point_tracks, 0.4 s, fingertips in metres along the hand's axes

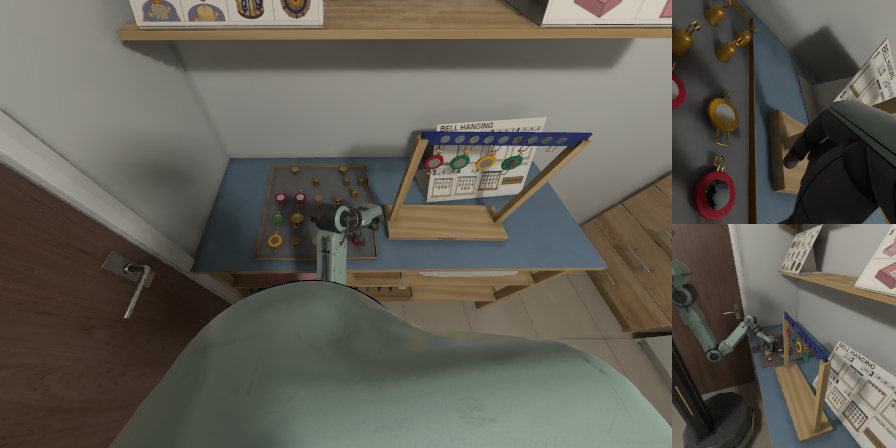R 115 28 774, 32 62 72, 53 -75 40, 46, tips 20 12 149, 19 101 150, 8 53 89, -14 49 79. Base. Camera 1549, 0 -54 -84
0: (359.9, 208.0, 0.688)
1: (363.8, 238.5, 0.761)
2: (372.8, 224.0, 0.787)
3 thumb: (0.020, 0.012, 0.149)
4 index: (0.019, 0.101, 0.150)
5 middle: (0.008, 0.053, 0.089)
6 ring: (-0.014, 0.049, 0.079)
base: (0.000, 0.000, 0.000)

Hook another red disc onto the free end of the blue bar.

0: (350.8, 206.7, 0.710)
1: (353.0, 238.3, 0.776)
2: (363.9, 225.9, 0.804)
5 middle: (0.008, 0.052, 0.089)
